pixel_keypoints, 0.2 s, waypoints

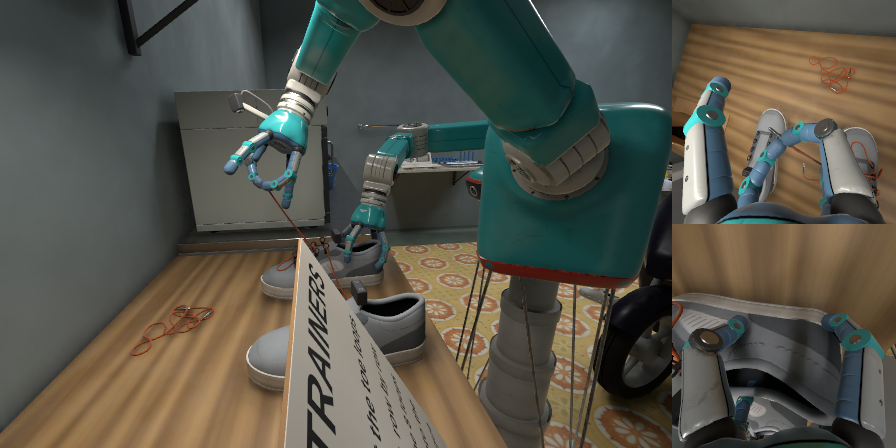R 56 82 758, -23 97 -1, 81 18 -55, 91, tips 0 -57 123, 59 0 123, 0 48 123, -54 0 123. L -118 -57 521, -37 92 -12, -85 -28 44, 0, tips 0 6 111, 75 0 122, 0 -6 112, -75 0 122. Base. Camera 364, -3 -95 -30

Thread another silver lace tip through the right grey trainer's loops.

R534476501505544496541559506t499535495i458486494m492467492r548488487 L442308449401403449409408444t500490492i498500501m500516487r502500501 B500500500
